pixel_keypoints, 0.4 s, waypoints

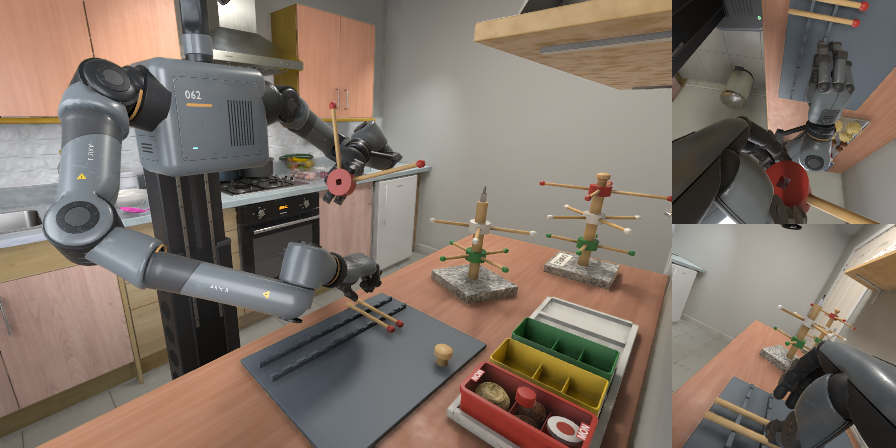R 55 147 761, 21 74 64, 75 -54 37, 23, tips 16 27 124, 25 66 125, 6 66 125, -13 40 66. L 16 -86 713, -13 22 -97, 54 -80 -26, 46, tips 16 -15 123, 26 -77 125, 6 -78 125, -14 -43 56. Base. Camera 474, 0 -95 -30

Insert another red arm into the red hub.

R522553589523622551534609554t500500500i500500500m500500500r500500500 L509436505509419508502454495t506460487i498523495m500522493r500500500 B500500500
